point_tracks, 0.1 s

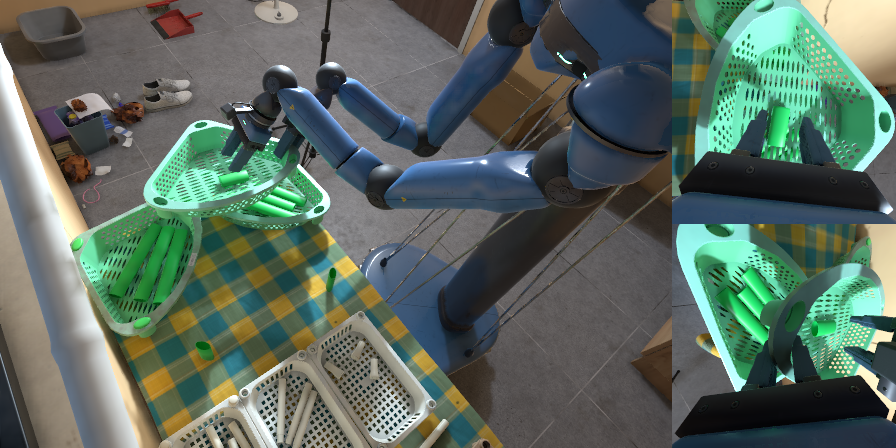R -138 -185 1058, -56 76 33, -48 3 -88, 25. L -251 -157 976, -59 64 49, -44 -76 47, 46. Base. Camera 922, 13 -57 -81
0: (307.3, 113.7, 1.019)
1: (287.5, 153.5, 1.078)
2: (277.4, 151.3, 1.039)
10: (255.5, 119.9, 0.918)
11: (226.7, 148.9, 0.992)
12: (235.4, 167.5, 0.961)
base: (0.000, 0.000, 0.000)

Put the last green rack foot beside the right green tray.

0: (307.6, 113.6, 1.019)
1: (284.8, 152.8, 1.067)
2: (280.4, 151.8, 1.049)
10: (254.9, 127.3, 0.932)
11: (226.6, 155.4, 1.006)
12: (235.2, 173.9, 0.975)
